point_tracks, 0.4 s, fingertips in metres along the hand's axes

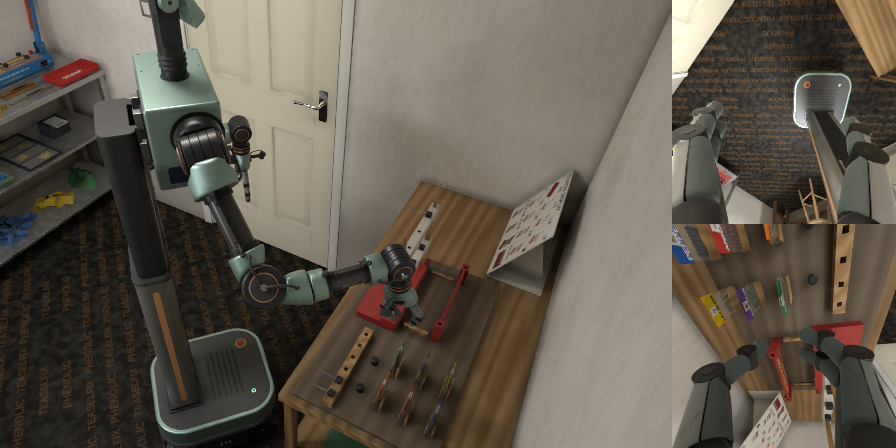R 181 251 1390, 16 68 72, -81 -32 48, 34, tips 0 -26 145, 12 25 147, -12 25 147. L -331 -143 1864, -7 72 69, 30 67 -67, 126, tips 0 75 145, 12 -74 147, -12 -74 147. Base. Camera 1329, 5 -75 -66
0: (399.5, 290.5, 1.304)
1: (411.4, 320.8, 1.377)
2: (393.9, 312.6, 1.403)
3 thumb: (0.000, -0.026, 0.145)
4 index: (0.012, 0.025, 0.147)
5 middle: (-0.012, 0.025, 0.147)
10: (241.0, 156.4, 1.781)
11: (246.8, 196.3, 1.815)
12: (239.4, 171.0, 1.913)
13 thumb: (0.000, 0.075, 0.145)
14 index: (0.012, -0.074, 0.147)
15 middle: (-0.012, -0.074, 0.147)
base: (0.000, 0.000, 0.000)

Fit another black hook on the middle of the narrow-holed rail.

0: (371.9, 314.8, 1.303)
1: (381.1, 346.1, 1.375)
2: (363.3, 338.0, 1.396)
